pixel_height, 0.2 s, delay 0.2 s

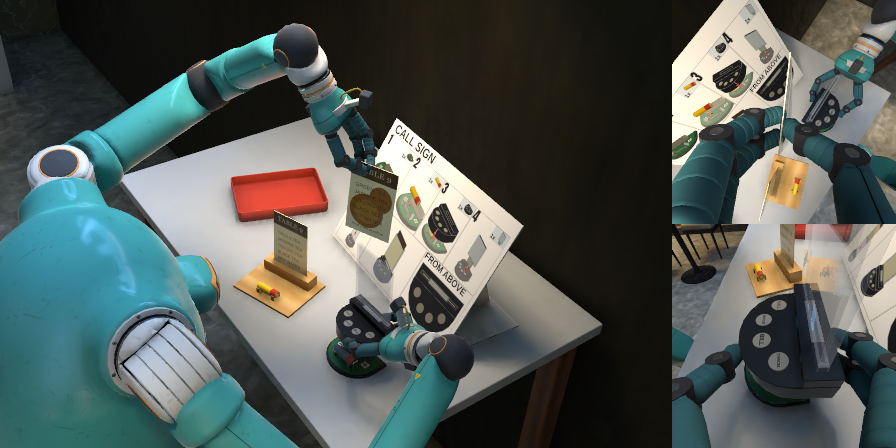R 78 1051 1048, -50 50 71, 82 1 57, 71, tips 0 -44 145, 12 44 147, -12 45 147. L 58 766 1164, 48 87 -11, -43 12 -90, 0, tips 0 5 145, 12 -6 146, -12 -6 147. Base. Camera 1134, 1 61 79, 100 -2 0

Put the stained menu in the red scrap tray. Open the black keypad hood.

R399318125501519499485t500533493i500473496m500473496 L361158348508467504500t500473483i500523488m500523488 B500500500
